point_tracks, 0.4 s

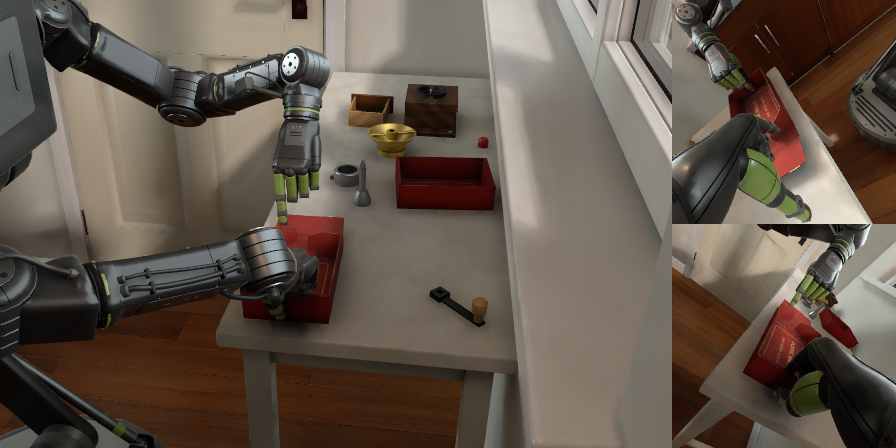R -78 121 1076, 4 76 65, 14 -65 75, 0, tips 16 41 122, 16 57 124, 7 46 63, -10 43 56, -22 42 51. L -79 -40 1289, 0 82 58, 13 -57 81, 72, tips 15 12 123, 15 -106 124, 6 -44 74, -10 -41 66, -21 -39 59. Base. Camera 663, 0 -87 -50
0: (272.4, 245.8, 0.997)
1: (278.6, 313.2, 1.068)
2: (281.3, 302.8, 1.083)
3: (0.016, 0.041, 0.122)
4: (0.016, 0.057, 0.124)
5: (0.007, 0.046, 0.063)
6: (-0.010, 0.043, 0.056)
7: (-0.022, 0.042, 0.051)
10: (285.7, 137.3, 1.220)
11: (293.3, 185.1, 1.326)
12: (283.7, 214.8, 1.251)
13: (0.015, 0.012, 0.123)
14: (0.015, -0.106, 0.124)
15: (0.006, -0.044, 0.074)
16: (-0.010, -0.041, 0.066)
17: (-0.021, -0.039, 0.059)
base: (0.000, 0.000, 0.000)

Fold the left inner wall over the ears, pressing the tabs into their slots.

0: (272.4, 252.4, 1.003)
1: (277.9, 319.3, 1.073)
2: (280.7, 308.9, 1.088)
3: (0.017, 0.054, 0.117)
4: (0.019, 0.043, 0.118)
5: (0.007, 0.045, 0.063)
7: (-0.021, 0.041, 0.052)
10: (288.4, 133.2, 1.215)
11: (297.0, 182.0, 1.320)
12: (288.1, 210.5, 1.248)
13: (0.015, 0.009, 0.124)
14: (0.014, -0.102, 0.125)
16: (-0.010, -0.041, 0.065)
